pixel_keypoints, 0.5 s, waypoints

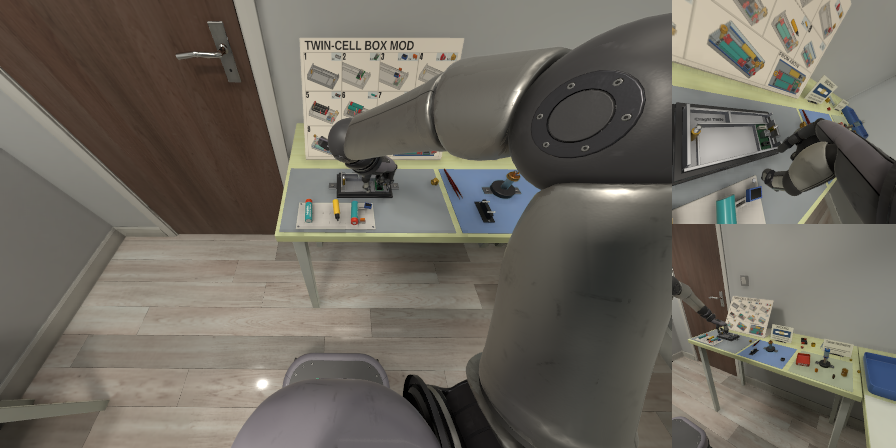R 97 -95 556, 2 56 83, 82 -48 31, 17, tips 13 19 104, 13 60 105, 5 37 62, -8 34 55. Base. Camera 455, 0 -58 -82

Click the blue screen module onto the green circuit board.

R537400477527460491539461466t500505500i501495500m500500499r499500500 B500500500
